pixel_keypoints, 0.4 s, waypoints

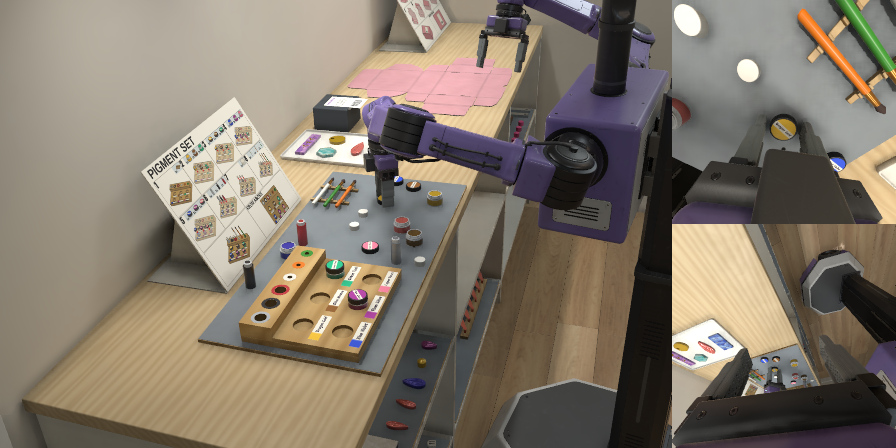R 428 -417 2002, -15 97 18, 84 22 -49, 94. L 119 -67 1853, 7 87 49, -19 -47 86, 49. Base. Camera 885, -6 -87 -49

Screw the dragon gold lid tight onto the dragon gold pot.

R669193500 L546391500546454491549462510 B500500500
